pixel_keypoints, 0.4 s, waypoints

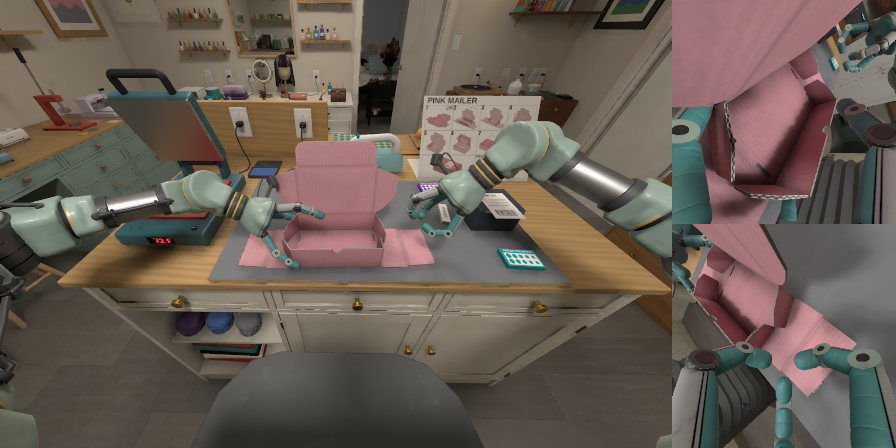R 193 -5 531, -59 55 59, 81 39 45, 27, tips 0 -23 131, 18 10 130, -18 11 130. L -78 22 554, 85 37 38, 53 -60 -60, 140, tips 0 72 147, 74 -34 144, -73 -33 145. Base. Head 1 41. Camera 1310, 0 -75 -66

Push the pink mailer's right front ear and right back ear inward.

R622454556585509572599514546t500501501i499499501m501499501 L421485503481485510456536496t500503499i483495504m516492503 B500500500
